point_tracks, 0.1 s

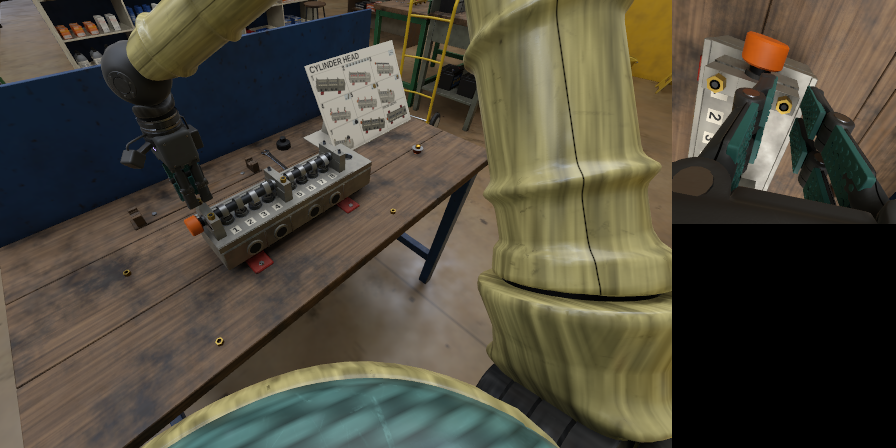R -296 -65 592, -1 68 73, -72 -51 47, 24. Base. Camera 571, 0 -68 -73
0: (168.8, 140.2, 0.504)
1: (198.2, 196.8, 0.581)
2: (188.1, 187.1, 0.602)
base: (0.000, 0.000, 0.000)

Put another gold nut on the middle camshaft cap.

0: (157.4, 130.7, 0.486)
1: (190.5, 189.7, 0.565)
2: (177.8, 181.3, 0.583)
